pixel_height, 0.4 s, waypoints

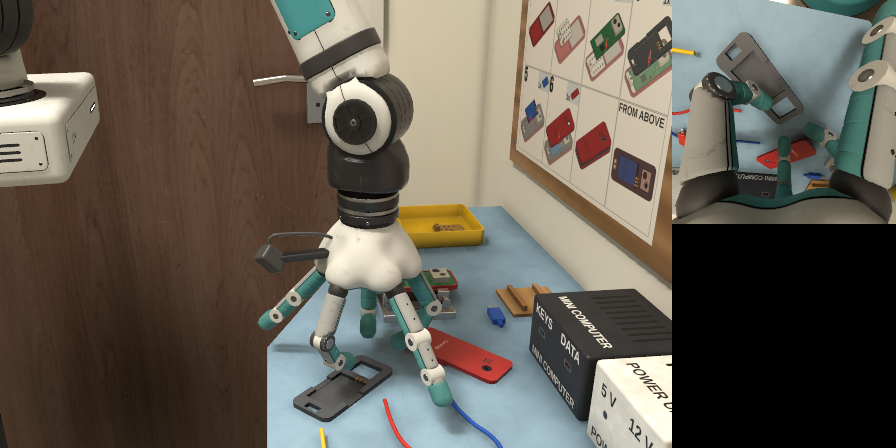R 28 374 612, 0 100 0, 64 0 77, 51, tips 0 -34 135, 112 -36 130, 20 27 134, -19 27 134, -113 -37 129. Camera 400, 0 35 94, 100 1 0

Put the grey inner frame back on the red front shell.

R368369002500500500501t500500500i502499497m500500499r500500499l500500500
